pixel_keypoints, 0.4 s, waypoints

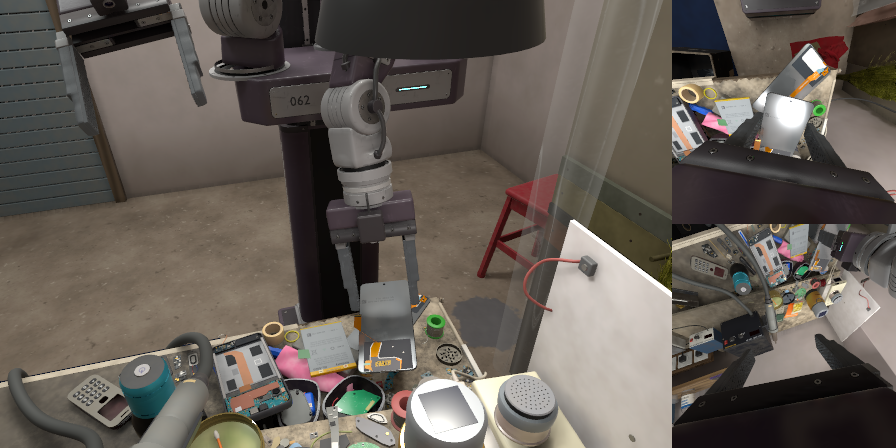R -201 -123 462, 33 90 -28, 94 -30 13, 103. L 67 102 626, 17 94 31, 98 -13 -14, 72. Camera 504, -4 -84 -53

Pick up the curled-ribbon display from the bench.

R293211504267365494374350600 L535467485570601441528581521
